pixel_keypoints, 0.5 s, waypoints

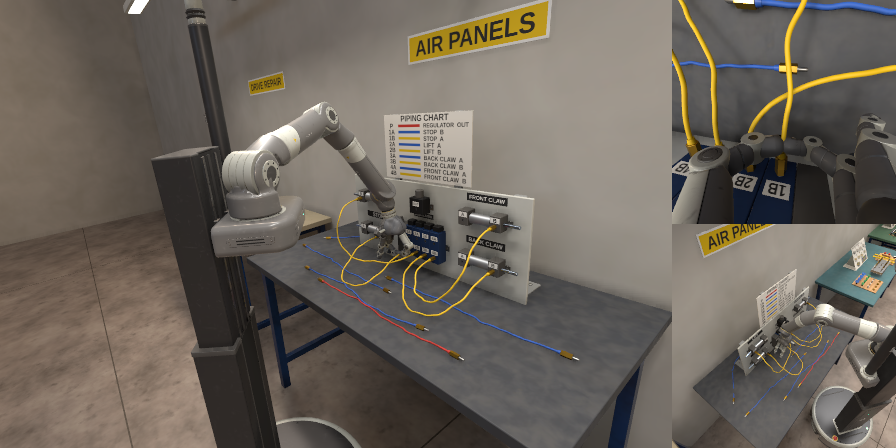R 270 130 1509, 30 92 24, -57 -3 82, 0, tips 0 -12 157, 30 105 172, 0 7 159, -30 102 173. Base. Camera 701, -10 -95 -31

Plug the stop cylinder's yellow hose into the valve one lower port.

R559503504568542504565542504t500515489i500503498m500476483r500493504 B500500500
